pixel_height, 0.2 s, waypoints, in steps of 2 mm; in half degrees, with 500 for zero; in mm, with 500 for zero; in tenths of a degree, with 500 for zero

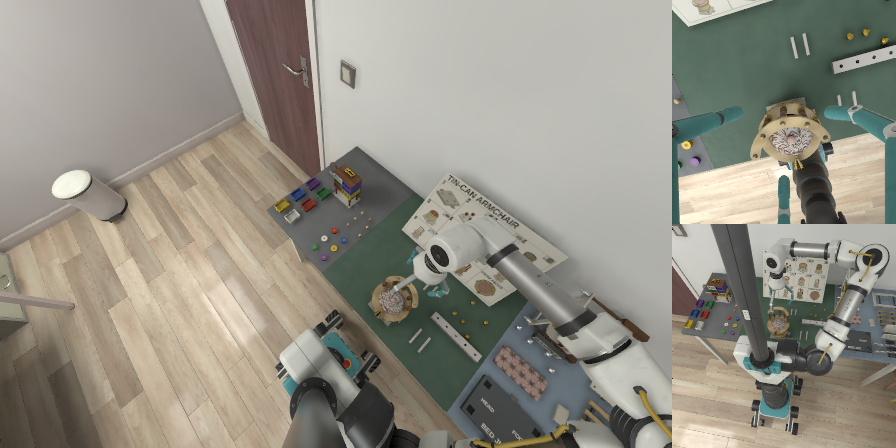R 228 742 172, -1 100 0, -5 0 -100, 109, tips 0 -61 199, 52 31 199, -53 31 199. Base. Camera 1773, 0 89 45, 100 0 0

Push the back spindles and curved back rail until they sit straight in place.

R410281514500535500501t500500500i500500500m500500500 B500500500
